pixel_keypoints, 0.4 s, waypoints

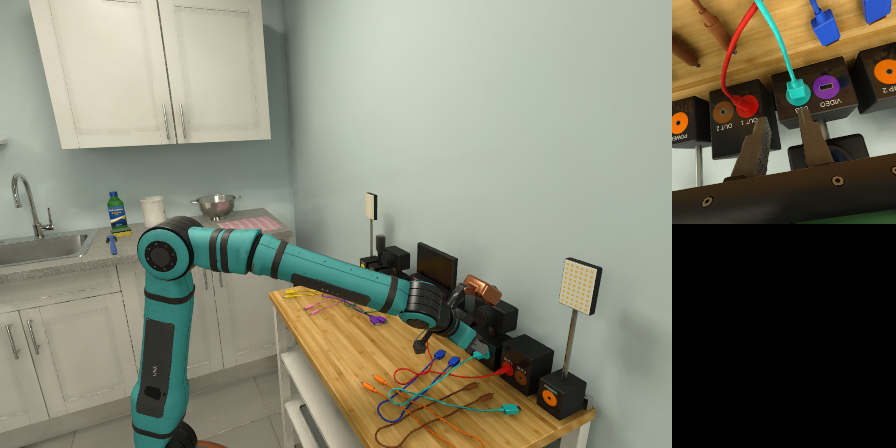R 341 293 899, 72 53 45, -38 -25 89, 29. Camera 1482, -3 -96 -27

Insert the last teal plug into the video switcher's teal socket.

R626690416670745382659722392
